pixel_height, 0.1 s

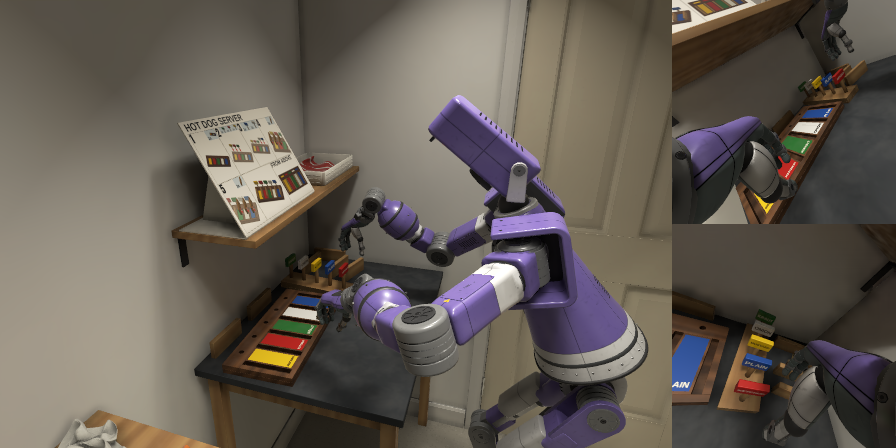R 49 620 1428, 6 100 -6, -69 9 72, 73, tips 15 3 124, 21 90 125, 4 90 125, -13 91 122. L -15 650 1002, -16 97 20, 61 26 -75, 25, tips 15 -27 124, 21 -67 125, 4 -67 126, -13 -67 122. Base. Camera 792, -1 34 94, 100 2 0

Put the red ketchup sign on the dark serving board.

R352249172500500500501t500501500i500500500m500500500r500500500 L334322142500500500501t500500500i500501500m500500500 B503501507
